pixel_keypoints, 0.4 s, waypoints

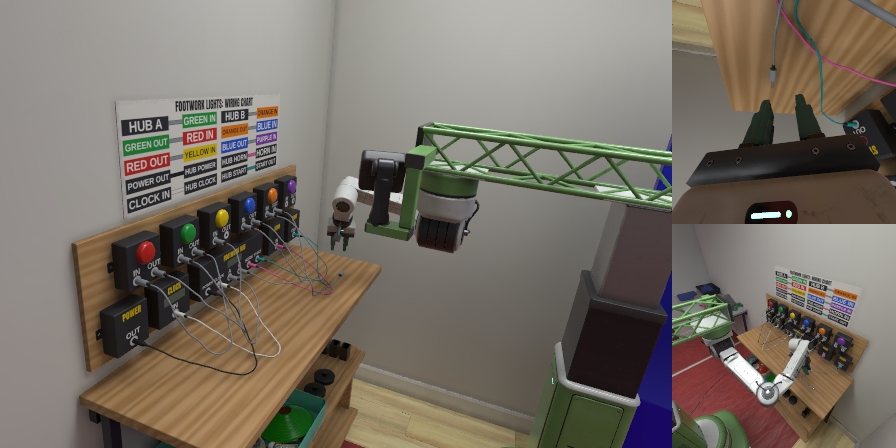R 10 80 1626, -9 71 70, -100 -8 -5, 33. Base. Camera 753, 9 -94 -33

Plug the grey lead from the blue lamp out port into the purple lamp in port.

R505513539512549532499545540 B500500500
